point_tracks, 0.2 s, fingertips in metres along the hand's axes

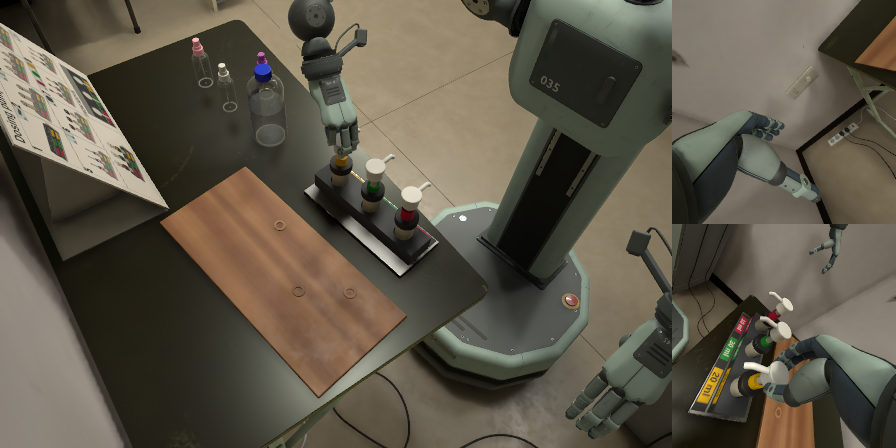R 9 -138 912, -1 58 81, 37 76 -54, 23, tips 13 21 104, 20 57 105, 5 57 105, -8 34 53. L 302 184 619, -1 56 83, 73 -57 39, 81, tips 13 10 103, 18 -89 104, 3 -89 105, -11 -90 102. Base. Camera 827, 1 -56 -83
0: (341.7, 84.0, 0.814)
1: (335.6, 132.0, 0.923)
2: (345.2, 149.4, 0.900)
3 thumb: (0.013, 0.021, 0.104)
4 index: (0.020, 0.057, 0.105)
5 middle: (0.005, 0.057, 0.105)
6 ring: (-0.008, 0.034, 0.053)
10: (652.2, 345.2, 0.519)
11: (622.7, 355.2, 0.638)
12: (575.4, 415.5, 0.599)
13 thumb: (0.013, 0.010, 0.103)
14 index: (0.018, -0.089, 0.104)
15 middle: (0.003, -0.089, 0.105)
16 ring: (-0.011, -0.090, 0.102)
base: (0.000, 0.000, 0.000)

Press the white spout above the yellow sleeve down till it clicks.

0: (341.8, 79.8, 0.807)
1: (337.2, 131.6, 0.912)
2: (343.5, 143.0, 0.897)
3 thumb: (0.014, 0.029, 0.103)
4 index: (0.019, 0.052, 0.104)
5 middle: (0.005, 0.054, 0.104)
6 ring: (-0.008, 0.034, 0.052)
10: (652.2, 345.1, 0.519)
11: (622.6, 355.2, 0.639)
12: (575.4, 415.5, 0.599)
